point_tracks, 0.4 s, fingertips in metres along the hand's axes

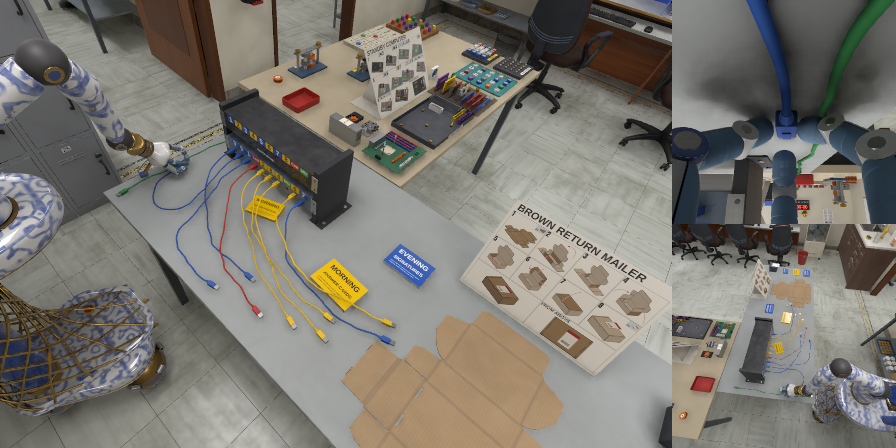R -572 -227 1333, 39 15 91, -32 -90 29, 20, tips 0 -17 145, 16 10 146, -16 10 147. Base. Camera 944, 8 -64 -77
0: (154.7, 151.7, 1.224)
1: (183.1, 167.0, 1.327)
2: (181.0, 157.8, 1.338)
3 thumb: (0.000, -0.017, 0.145)
4 index: (0.016, 0.010, 0.146)
5 middle: (-0.016, 0.010, 0.147)
base: (0.000, 0.000, 0.000)

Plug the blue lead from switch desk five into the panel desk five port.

0: (154.3, 152.7, 1.225)
1: (182.4, 167.2, 1.329)
2: (180.6, 159.6, 1.339)
3 thumb: (0.000, -0.016, 0.147)
4 index: (0.012, 0.007, 0.146)
5 middle: (-0.012, 0.007, 0.147)
